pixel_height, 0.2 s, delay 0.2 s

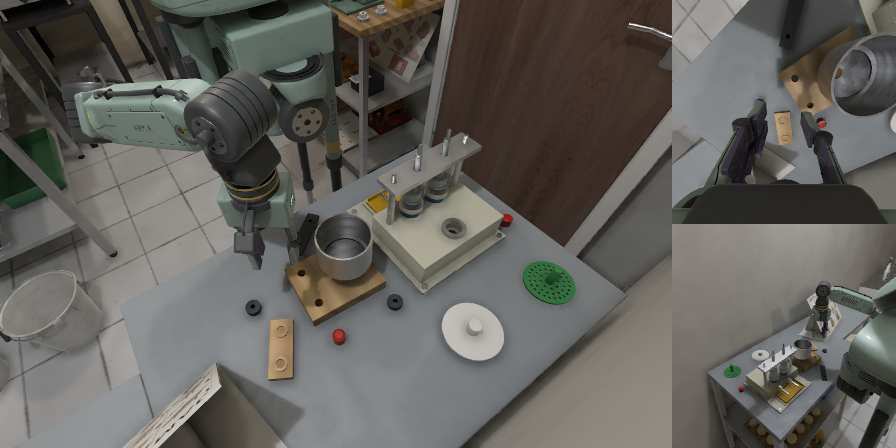R -120 458 311, -1 100 0, 100 1 -5, 44. Base. Camera 609, -4 78 62, 100 6 0

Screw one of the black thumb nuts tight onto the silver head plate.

R247290073500461499500 B500500500
